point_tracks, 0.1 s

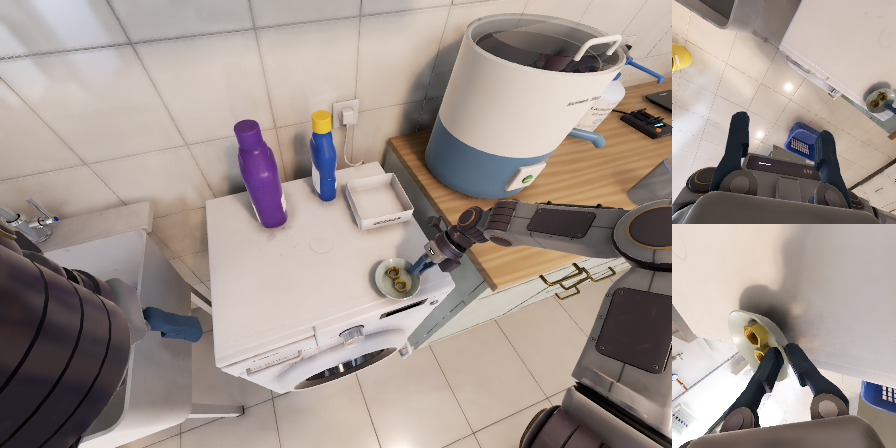R 200 114 656, -54 63 56, 78 12 62, 3. L -179 122 245, 0 59 81, 82 -46 33, 72. Base. Camera 1488, 0 -59 -81
0: (454.3, 240.2, 0.589)
1: (413.1, 269.0, 0.649)
2: (418.5, 269.1, 0.663)
10: (14.3, 314.4, 0.148)
11: (191.4, 325.6, 0.260)
12: (84.6, 388.1, 0.229)
base: (0.000, 0.000, 0.000)

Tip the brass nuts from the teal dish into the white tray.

0: (461.9, 224.8, 0.557)
1: (417.9, 255.7, 0.620)
2: (423.0, 256.1, 0.632)
10: (14.5, 314.2, 0.148)
11: (191.5, 325.5, 0.260)
12: (84.6, 387.9, 0.230)
